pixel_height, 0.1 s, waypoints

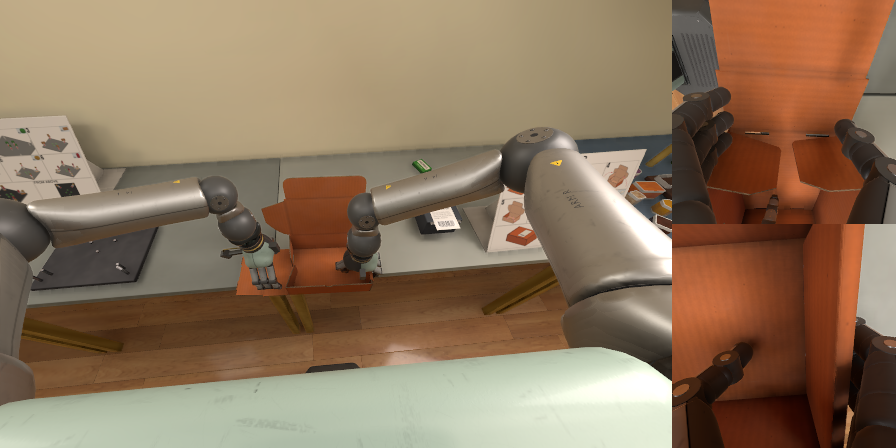R 69 691 326, 3 99 16, 100 -4 6, 57, tips 0 -38 143, 23 38 147, 0 37 146, -23 37 146. L -187 662 317, 11 99 3, -4 -3 100, 92, tips 0 56 145, 23 -54 147, 0 -54 147, -23 -57 146. Base. Head -5 54. Camera 712, 0 81 58, 100 0 0

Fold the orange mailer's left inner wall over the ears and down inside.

R358270008500501495486t500505501i500495499m500493499r500495500 L250273063507499466501t500499501i500500500m500500500r500503501 B500500500 E497499
